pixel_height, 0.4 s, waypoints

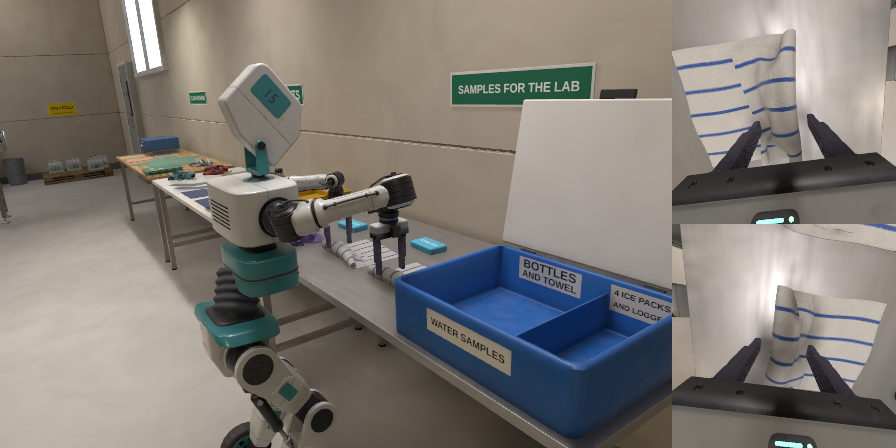R 145 626 1559, 0 100 -1, 87 1 50, 85. L -30 626 1874, 0 100 0, -87 0 -50, 85. Base. Camera 687, -2 28 96, 100 7 0

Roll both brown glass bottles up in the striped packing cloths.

R390275034501499499500 L338248033501499499500
